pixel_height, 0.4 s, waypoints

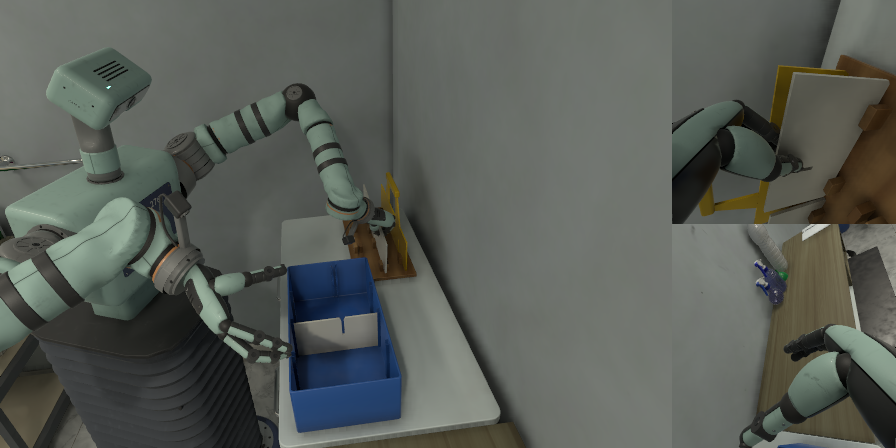R -90 349 401, 93 28 23, 7 49 -87, 81, tips 13 -10 103, 18 89 104, 3 90 105. L 75 619 993, -5 82 57, -100 1 -9, 0, tips 13 -34 105, 19 -45 106, 4 -46 105. Base. Camera 715, -4 51 86, 100 7 0

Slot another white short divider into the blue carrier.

R279308366t500500500i500500500m500500500 L379224117500500501501t502483493i498512495m500504498 B500500500
